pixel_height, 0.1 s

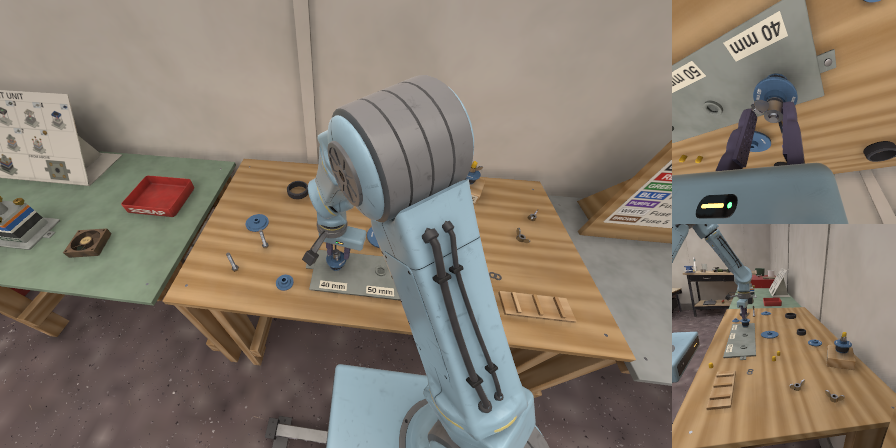R -9 576 411, 0 100 -1, -95 0 30, 32. Base. Camera 653, 0 76 66, 100 0 0

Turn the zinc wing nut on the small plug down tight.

R330248086500476500500 B500500500
